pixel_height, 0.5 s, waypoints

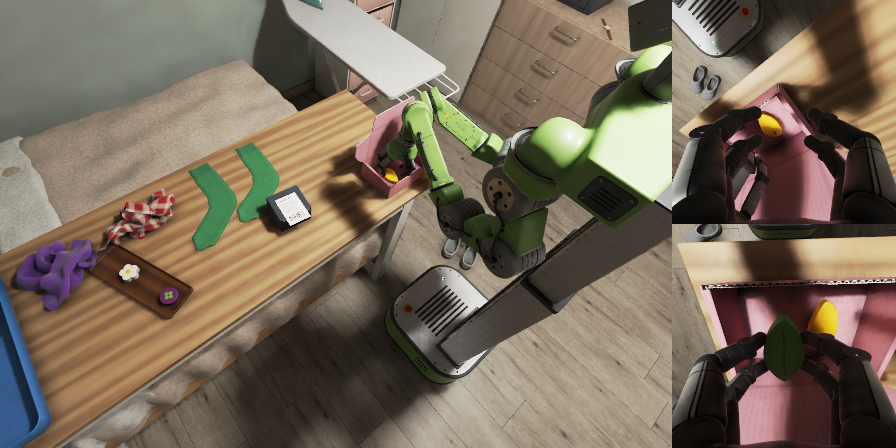R 320 965 924, -8 100 6, -78 -2 -62, 34, tips 18 -25 146, 18 25 146, -18 24 146, -18 -25 146. L 245 908 794, -7 99 9, -100 -6 -5, 50, tips 19 33 147, 18 -33 147, -18 -33 146, -18 33 147. Base. Camera 1057, 5 85 53, 100 -5 0

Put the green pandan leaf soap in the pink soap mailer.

R402165027500500501485t500513496i501483495m501483495r501519494 L392171151498512501501t500500500i500500500m500500500r500500500 B500500500
